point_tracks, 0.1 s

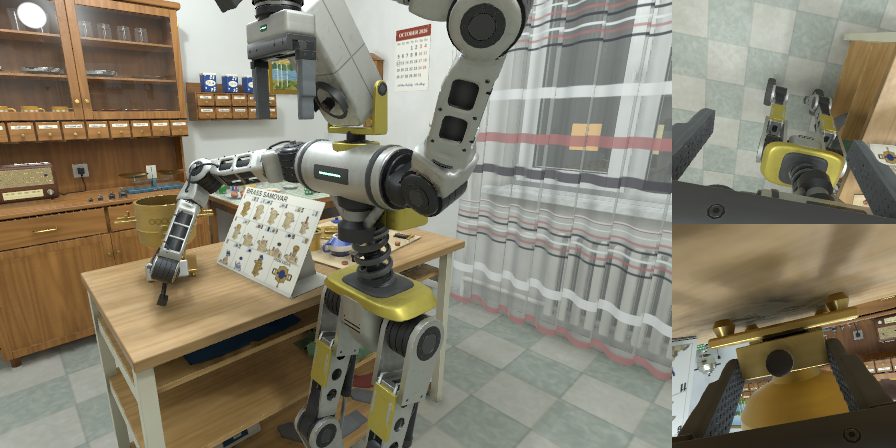R -518 146 1239, -33 12 94, -94 10 -34, 68. L -77 -164 575, 1 96 27, -62 -21 76, 110. Base. Camera 524, -1 -96 -27
0: (166.3, 269.4, 1.127)
1: (184.0, 267.9, 1.254)
2: (153.7, 271.8, 1.224)
10: (277.8, 18.4, 0.543)
11: (260.5, 110.2, 0.625)
12: (306.9, 109.2, 0.526)
base: (0.000, 0.000, 0.000)

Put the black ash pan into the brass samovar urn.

0: (166.3, 268.6, 1.131)
1: (182.1, 267.2, 1.257)
2: (155.5, 270.6, 1.230)
10: (277.9, 18.4, 0.543)
11: (260.6, 110.2, 0.625)
12: (307.0, 109.2, 0.526)
